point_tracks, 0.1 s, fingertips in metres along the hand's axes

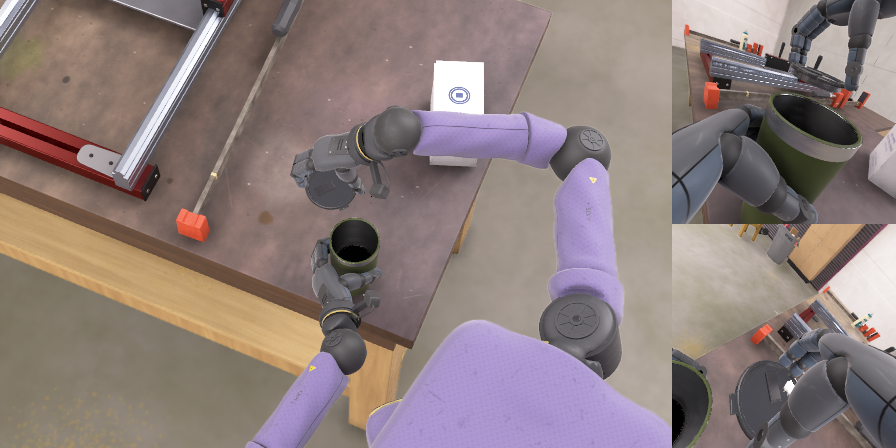R -12 -68 1813, -2 42 91, -97 -21 7, 78, tips 17 -12 104, 26 82 107, 7 82 106. L 29 59 1861, 52 -41 75, 80 54 -26, 73, tips 16 4 106, 26 -85 107, 7 -85 107. Camera 1794, 0 -44 -90
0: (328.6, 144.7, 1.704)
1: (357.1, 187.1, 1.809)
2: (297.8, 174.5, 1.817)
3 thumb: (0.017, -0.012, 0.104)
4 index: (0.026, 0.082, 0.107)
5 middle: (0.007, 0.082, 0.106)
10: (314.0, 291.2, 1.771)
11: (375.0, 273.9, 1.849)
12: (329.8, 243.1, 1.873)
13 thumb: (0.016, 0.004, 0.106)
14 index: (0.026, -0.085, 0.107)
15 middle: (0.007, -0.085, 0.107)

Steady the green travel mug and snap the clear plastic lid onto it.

0: (344.9, 157.0, 1.689)
1: (368.8, 199.0, 1.794)
2: (318.1, 187.4, 1.802)
3 thumb: (0.017, -0.006, 0.106)
4 index: (0.026, 0.079, 0.107)
5 middle: (0.007, 0.079, 0.107)
10: (313.9, 291.2, 1.771)
11: (371.2, 271.4, 1.851)
12: (333.2, 245.6, 1.872)
13 thumb: (0.017, -0.012, 0.108)
14 index: (0.026, -0.070, 0.107)
15 middle: (0.007, -0.075, 0.108)
